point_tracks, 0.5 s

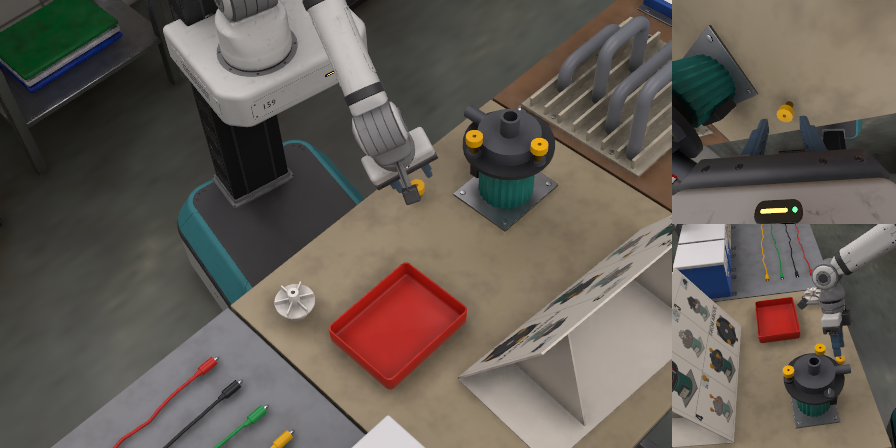R 130 -79 1709, 29 29 91, -87 47 13, 44. Camera 1368, -9 -62 -78
0: (395.0, 152.3, 1.600)
1: (428.0, 168.0, 1.705)
2: (394.9, 185.9, 1.713)

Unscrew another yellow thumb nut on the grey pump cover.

0: (408.8, 125.5, 1.606)
1: (420.9, 155.6, 1.720)
2: (406.7, 184.3, 1.691)
